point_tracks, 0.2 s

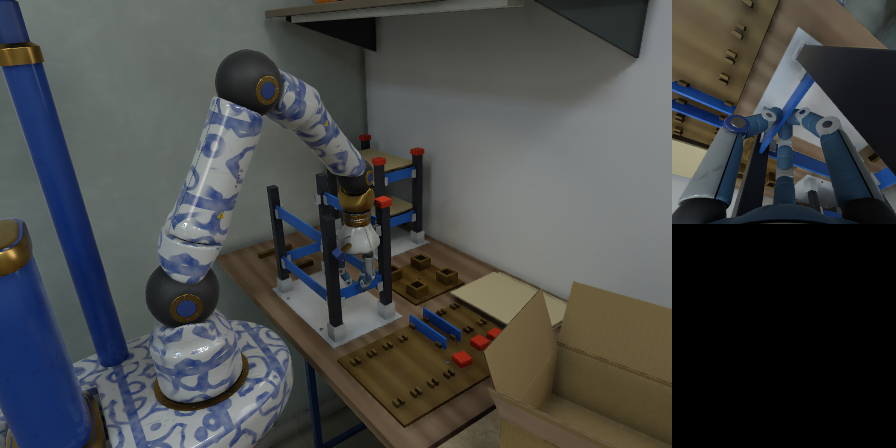R 53 133 1052, 5 92 39, -53 -30 79, 2, tips 0 -10 147, 6 5 146, -6 5 146. Base. Camera 649, -7 -92 -40
0: (356.9, 233.7, 1.005)
1: (361.6, 284.9, 1.043)
2: (356.1, 281.0, 1.060)
3: (0.000, -0.010, 0.147)
4: (0.006, 0.005, 0.146)
5: (-0.006, 0.005, 0.146)
base: (0.000, 0.000, 0.000)

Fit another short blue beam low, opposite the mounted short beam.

0: (357.1, 237.4, 1.008)
1: (361.8, 288.2, 1.047)
2: (356.5, 284.4, 1.063)
3: (0.000, 0.005, 0.139)
4: (-0.008, -0.005, 0.136)
5: (0.008, -0.005, 0.136)
